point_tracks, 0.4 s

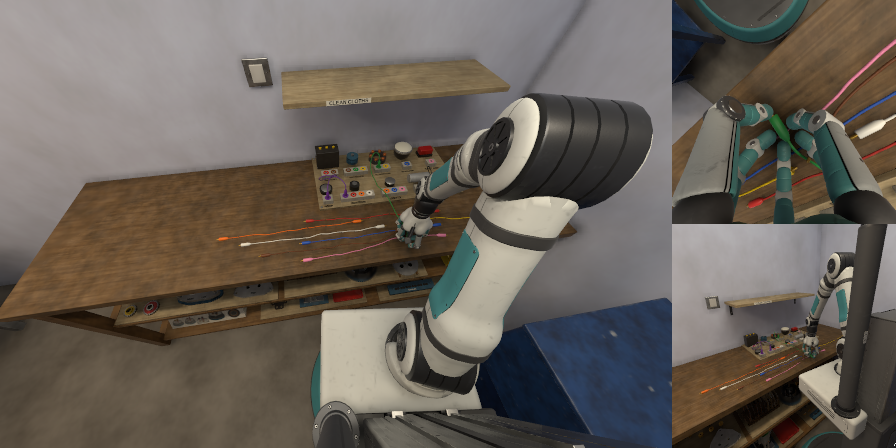R 268 46 835, 0 56 83, -12 -82 56, 36, tips 0 -35 146, 18 -6 147, 13 18 146, -13 18 147, -17 -6 146. Base. Camera 723, 0 -58 -81
0: (416.8, 216.6, 0.736)
1: (409.2, 242.0, 0.820)
2: (404.8, 229.1, 0.851)
3: (0.000, -0.035, 0.146)
4: (0.018, -0.006, 0.147)
5: (0.013, 0.018, 0.146)
6: (-0.013, 0.018, 0.147)
7: (-0.017, -0.006, 0.146)
base: (0.000, 0.000, 0.000)

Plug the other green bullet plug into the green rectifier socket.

0: (416.7, 216.8, 0.736)
1: (409.0, 241.8, 0.821)
2: (404.8, 229.5, 0.851)
3: (0.000, -0.039, 0.147)
4: (0.014, -0.005, 0.147)
5: (0.011, 0.015, 0.146)
6: (-0.011, 0.015, 0.147)
7: (-0.013, -0.005, 0.146)
